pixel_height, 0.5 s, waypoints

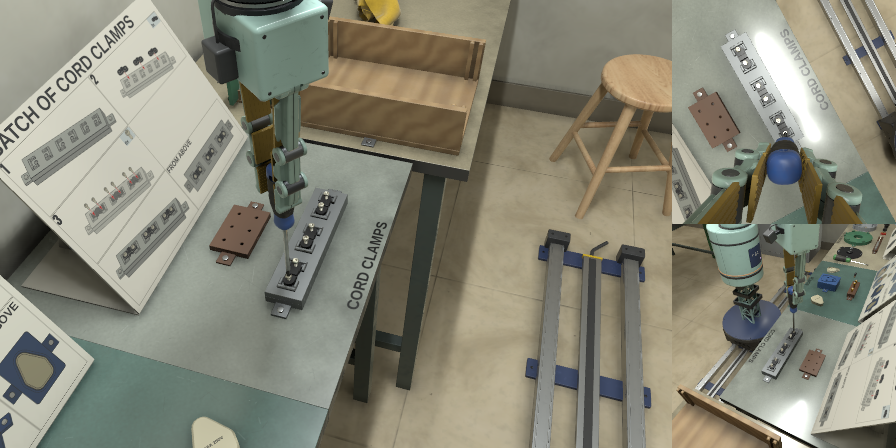R -71 512 573, 1 100 0, 58 0 -81, 32. Camera 726, 0 71 70, 100 0 0

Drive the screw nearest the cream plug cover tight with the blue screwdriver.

R278183208500594501468
